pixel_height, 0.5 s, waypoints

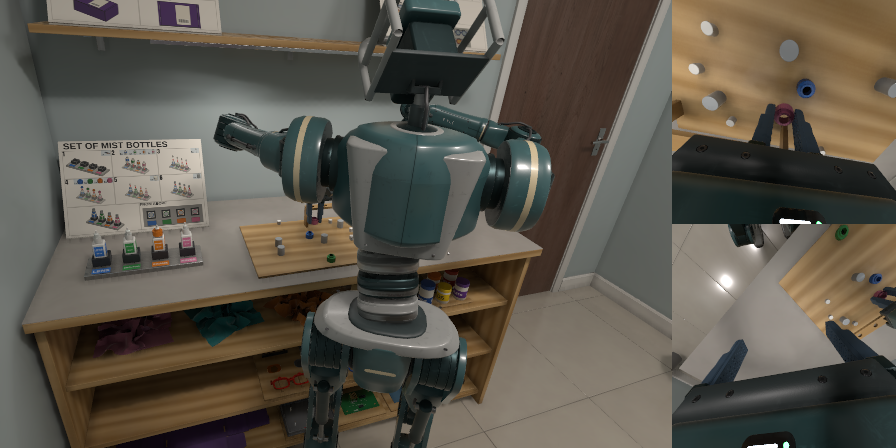R 229 407 1162, 0 100 0, -99 0 17, 110. L -27 605 1243, 1 100 0, -93 1 -37, 25. Base. Camera 663, 3 44 90, 100 -8 0

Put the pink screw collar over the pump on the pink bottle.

R400177256500500500500 L280215087499421500475 B499500500
